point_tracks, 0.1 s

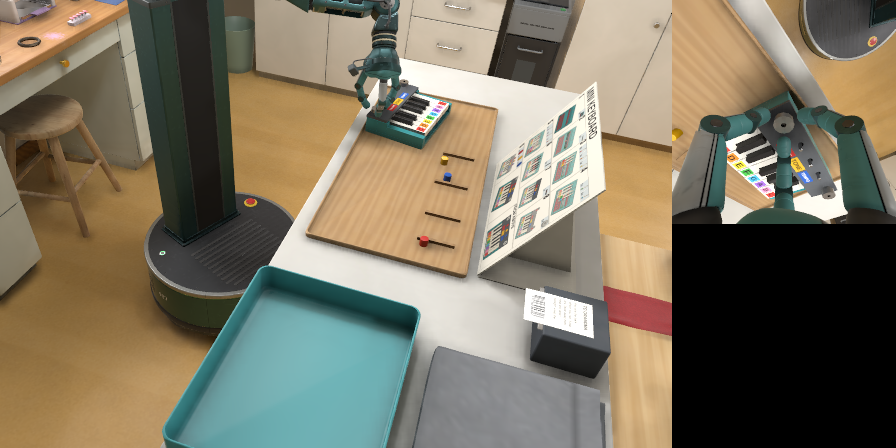R 106 -306 1464, -7 75 65, -8 -66 75, 38, tips 0 -28 152, 24 14 152, -23 14 152. Base. Camera 1575, 7 -75 -65
0: (381.8, 61.6, 1.385)
1: (377.4, 110.7, 1.442)
2: (374.5, 99.6, 1.485)
3: (0.000, -0.028, 0.152)
4: (0.024, 0.014, 0.152)
5: (-0.023, 0.014, 0.152)
base: (0.000, 0.000, 0.000)

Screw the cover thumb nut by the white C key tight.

0: (381.6, 61.9, 1.386)
1: (382.4, 110.5, 1.446)
2: (369.7, 100.3, 1.482)
3: (0.000, -0.027, 0.152)
4: (0.024, 0.013, 0.152)
